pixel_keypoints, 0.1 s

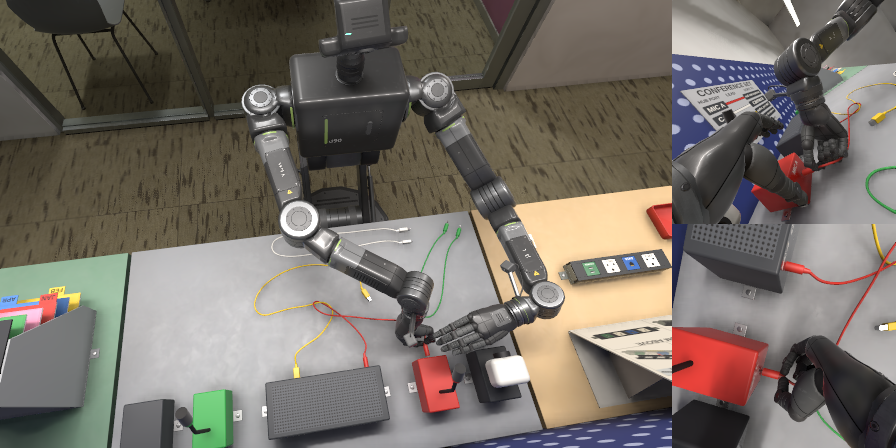R 236 311 965, 69 59 43, -68 33 65, 0, tips 18 37 106, 21 54 108, 7 44 70, -10 40 63, -21 40 56. L 280 262 889, -60 55 58, 72 6 70, 96, tips 15 12 123, 21 -106 124, 4 -106 125, -13 -107 122, -28 -104 102. Base. Camera 1851, 2 -44 -90

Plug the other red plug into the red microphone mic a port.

R560644499592676499585677499t501509495i500491494m500500498r500500497l500501499 L657630500i500500500m500500500l500500500 B500500500
